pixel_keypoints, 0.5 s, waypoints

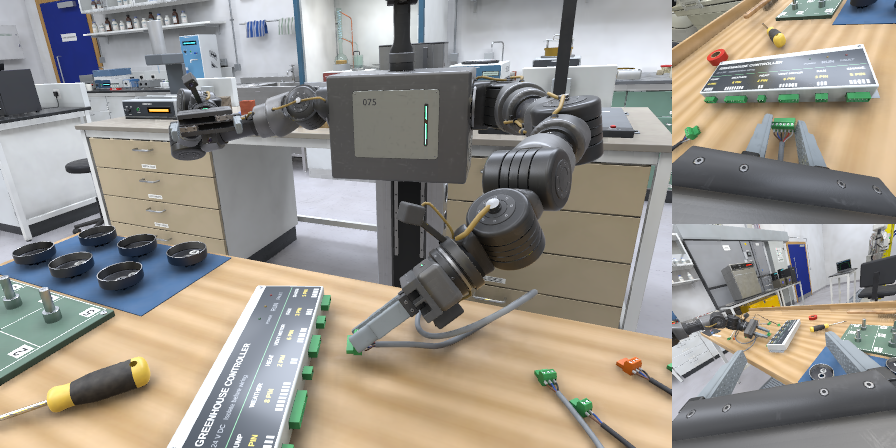R -252 -182 879, 27 40 -87, -96 17 -22, 110. L 32 133 535, -79 61 8, 12 3 99, 32. Camera 356, -6 -93 -37

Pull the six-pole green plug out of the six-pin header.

R368343503402355502334369503 L600578499522662487519673516
